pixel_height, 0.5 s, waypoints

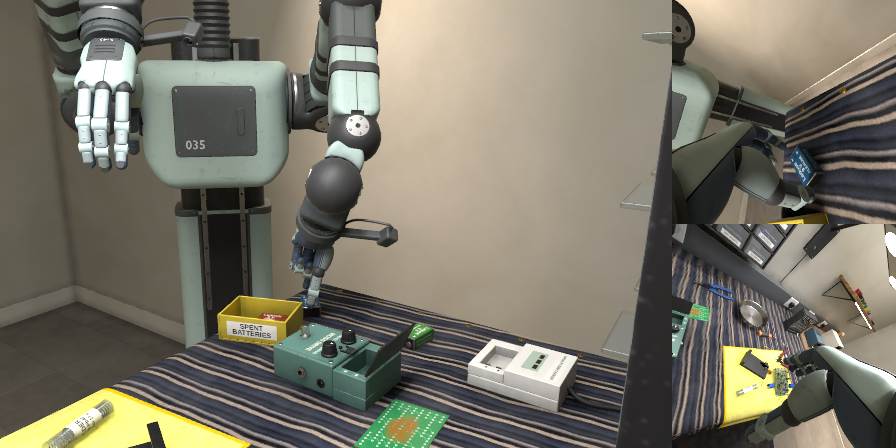R -219 83 588, 0 100 0, 17 0 -99, 81, tips 13 -10 103, 18 89 104, 3 90 105, -11 90 102. L -41 315 779, -21 98 -3, 14 0 -99, 39, tips 13 -4 105, 12 -74 105, 5 -37 62, -8 -34 55. Camera 348, 0 26 96, 100 0 0

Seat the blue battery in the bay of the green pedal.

R124151265500500500500 L308299017500500500501t501500500i500499500m500500500r500500499
